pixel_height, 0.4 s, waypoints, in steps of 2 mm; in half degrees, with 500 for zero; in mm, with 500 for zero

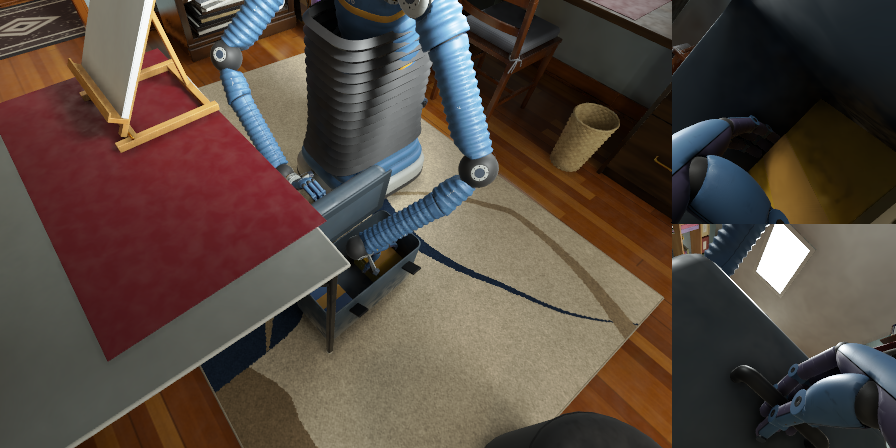R -15 1104 866, 62 34 -71, 23 -94 -26, 0, tips 14 30 145, 23 48 142, 6 43 140, -11 48 138. L 211 1364 796, 9 99 8, -76 13 -64, 116, tips 15 40 132, 23 -124 134, 6 -122 135, -11 -125 130. Camera 1462, 2 81 58, 100 -3 0

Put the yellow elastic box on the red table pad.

R324204179500500500500t502520497i496486493m500497498r501492496 L378259043499498500500t500500500m500496499r500499499
